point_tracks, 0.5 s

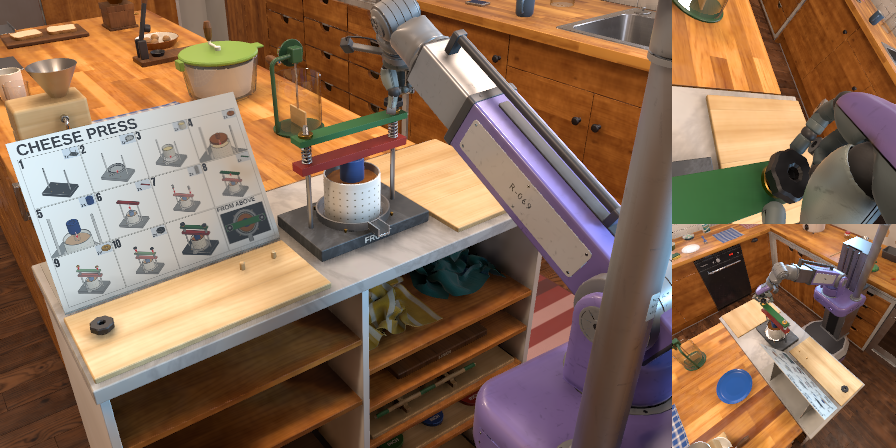R 112 -224 1308, 4 87 49, 19 -49 85, 21, tips 16 19 106, 16 78 105, 7 33 79, -8 29 71, -17 30 61. Camera 698, -3 -86 -50
0: (392.9, 46.2, 1.249)
1: (391.3, 111.5, 1.290)
2: (393.7, 104.2, 1.325)
3: (0.016, 0.019, 0.106)
4: (0.016, 0.078, 0.105)
5: (0.007, 0.033, 0.079)
6: (-0.008, 0.029, 0.071)
7: (-0.017, 0.030, 0.061)

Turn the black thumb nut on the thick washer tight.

0: (393.5, 45.9, 1.250)
1: (402.0, 108.7, 1.302)
2: (383.6, 105.9, 1.318)
3: (0.017, 0.022, 0.105)
4: (0.017, 0.073, 0.105)
5: (0.007, 0.037, 0.087)
6: (-0.009, 0.032, 0.078)
7: (-0.018, 0.033, 0.071)
